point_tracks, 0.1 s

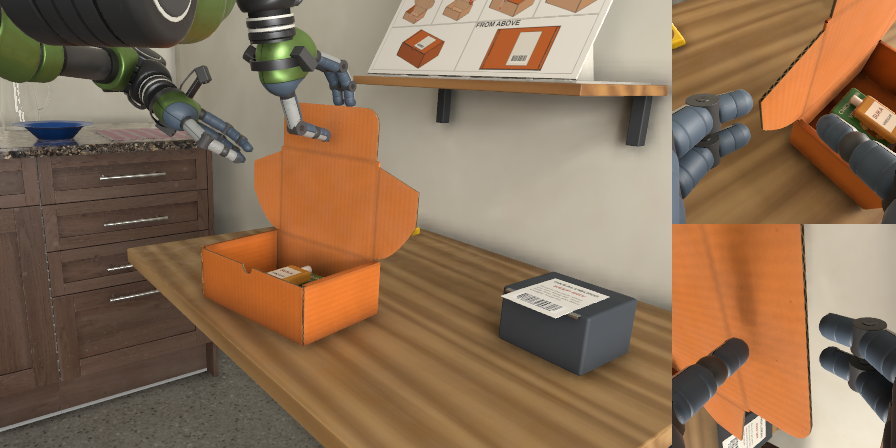R -6 -156 804, 52 47 71, 46 -86 24, 44, tips 0 -31 145, 12 30 147, -12 30 147. L -164 -118 928, 81 58 11, -6 26 -96, 40, tips 0 29 145, 12 -28 147, -12 -28 146. Base. Camera 1135, 3 -97 -26
0: (281.9, 56.2, 0.718)
1: (320.8, 131.9, 0.796)
2: (341.1, 95.8, 0.811)
3: (0.000, -0.031, 0.145)
4: (0.012, 0.030, 0.147)
5: (-0.012, 0.030, 0.147)
10: (174.4, 108.1, 0.915)
11: (231.2, 154.2, 0.899)
12: (239.6, 149.2, 0.957)
13: (0.000, 0.029, 0.145)
14: (0.012, -0.028, 0.147)
15: (-0.012, -0.028, 0.146)
base: (0.000, 0.000, 0.000)

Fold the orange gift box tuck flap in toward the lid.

0: (282.7, 68.0, 0.722)
1: (321.0, 142.4, 0.800)
2: (341.2, 106.2, 0.815)
3: (0.000, -0.032, 0.145)
5: (-0.012, 0.029, 0.147)
10: (174.3, 108.1, 0.915)
11: (231.2, 154.2, 0.899)
12: (239.5, 149.2, 0.957)
13: (0.000, 0.030, 0.145)
14: (0.012, -0.027, 0.146)
